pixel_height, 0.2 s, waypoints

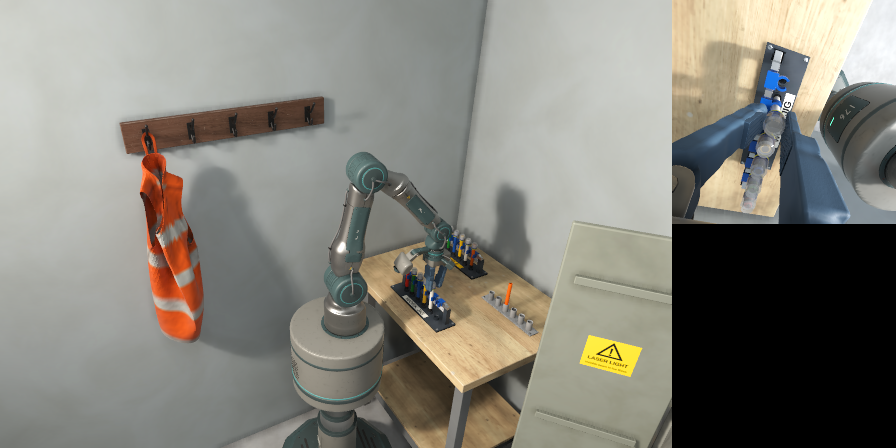R 349 1080 1450, -2 100 -1, -89 -2 -46, 23. Base. Camera 1218, 0 49 87, 100 0 0

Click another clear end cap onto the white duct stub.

R429288125500500500477 B500500500
